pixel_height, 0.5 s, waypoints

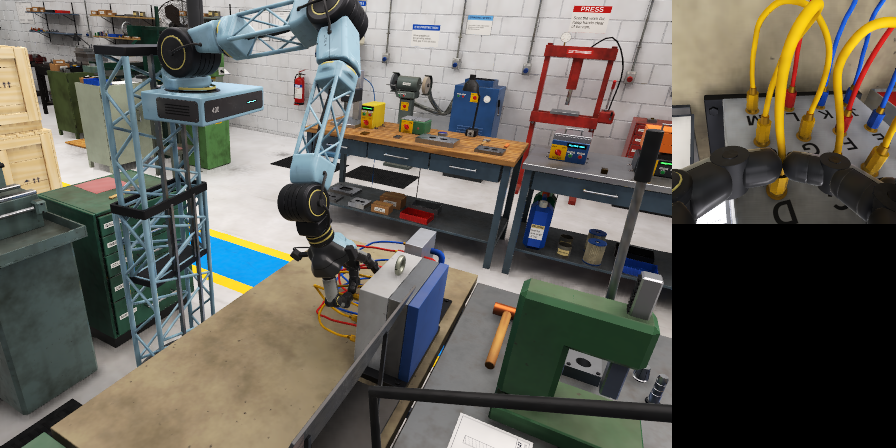R 65 577 905, 42 89 15, 37 -32 87, 0, tips 0 -14 159, 30 101 174, 0 9 161, -30 95 176. Base. Camera 746, 2 40 92, 100 -5 0

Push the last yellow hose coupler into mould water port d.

R351294170500500499501t500506495i500509494m500490493r500508496 B500500500
